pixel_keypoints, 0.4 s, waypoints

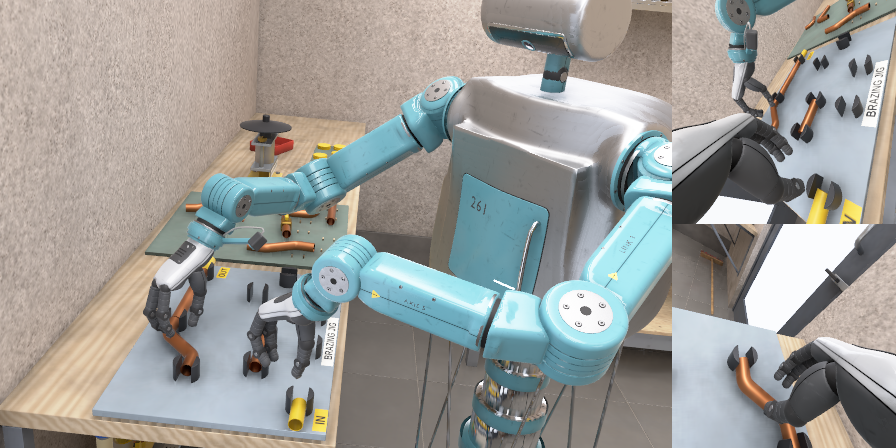R -258 164 1063, -6 94 33, -73 19 -66, 31, tips 15 23 125, 24 69 126, 6 69 126. L -78 203 946, -7 93 37, 81 27 -52, 36, tips 15 -22 124, 23 -72 125, 6 -73 126. Base. Camera 634, 8 -93 -37

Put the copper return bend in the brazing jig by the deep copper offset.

R365547448379640461350662444t500495500i500506500m500507500 L445589515454708512428684515t500501500i500500500m500500500 B500500500
